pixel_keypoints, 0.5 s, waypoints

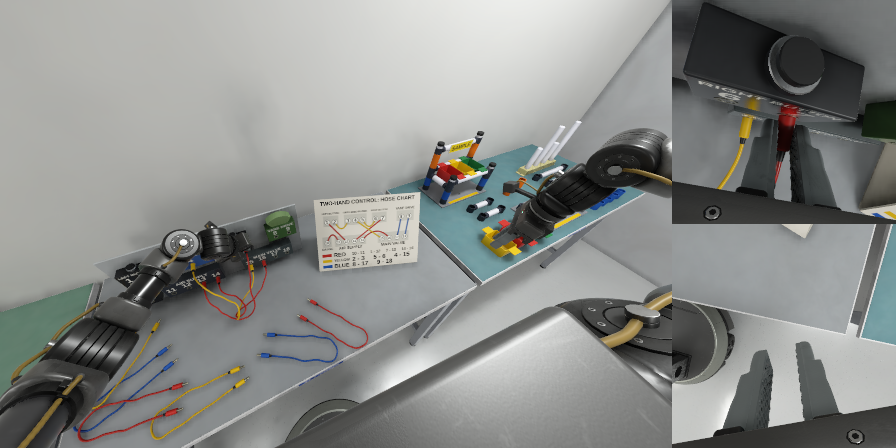R 441 46 610, -19 56 80, 64 -55 54, 20. L -327 92 800, -1 19 98, 87 -48 11, 12. Base. Head -21 46. Camera 811, 0 -70 -72

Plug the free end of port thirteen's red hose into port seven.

R700484499 L393533499414533500402542498 B500500500
